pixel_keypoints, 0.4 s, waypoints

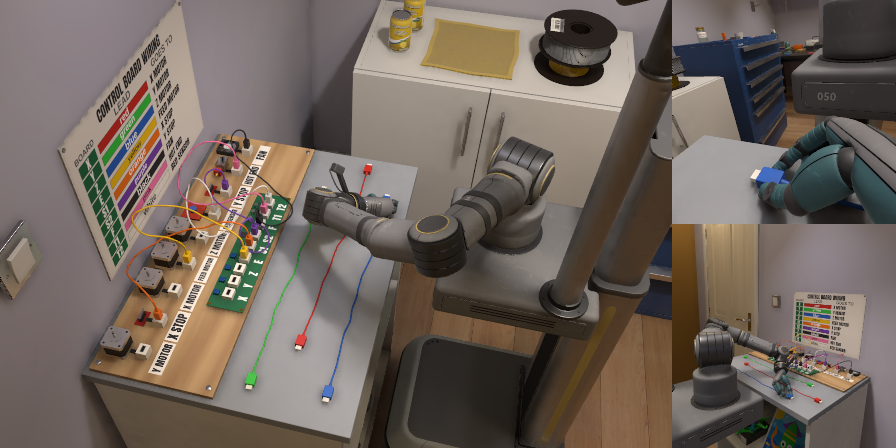R 110 -50 1524, 20 -12 97, 97 19 -18, 5, tips 14 27 104, 14 51 106, 5 37 58. Base. Camera 1960, 0 -68 -74

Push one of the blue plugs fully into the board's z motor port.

R536447472540446475548449475t499511497i501490497m500500497 B500500500
